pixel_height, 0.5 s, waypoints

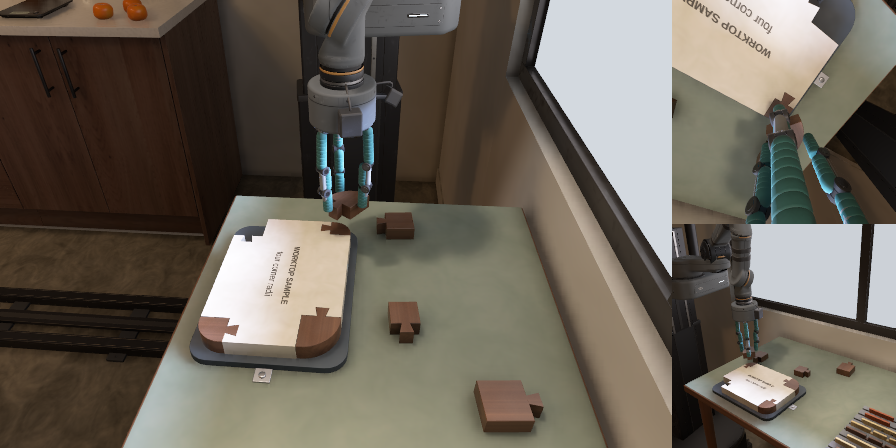R 7 467 697, 1 100 0, -94 1 34, 51. Base. Camera 567, -1 60 80, 100 1 0

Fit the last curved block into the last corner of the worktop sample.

R261206090499434501490 B500500500
